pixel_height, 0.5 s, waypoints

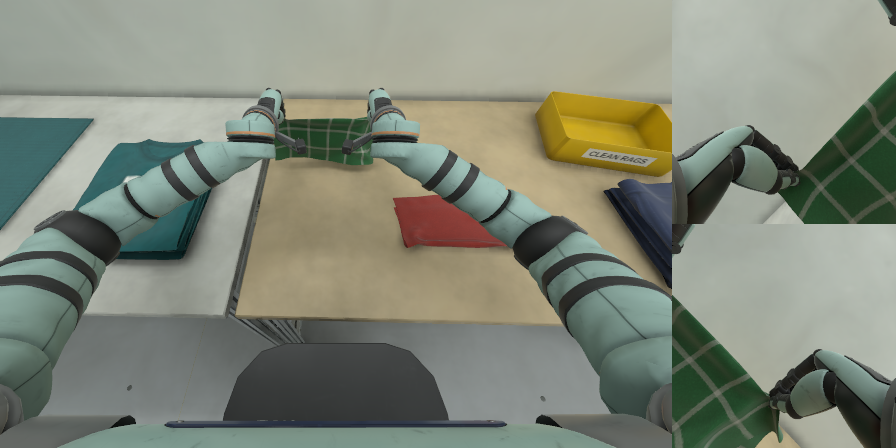R 84 365 530, 0 79 61, 0 -61 79, 0, tips 13 33 105, 18 40 105, 3 39 105. L -129 366 531, 0 79 61, 0 61 -79, 0, tips 13 -32 105, 18 -41 105, 3 -40 104. Base. Head 0 52. Camera 529, 0 84 54, 100 0 0

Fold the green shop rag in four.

R372114164500500500500t505533481i497479488m502489493 L279114163500500500500t505465480i496522487m501509494 B500500500 E500499
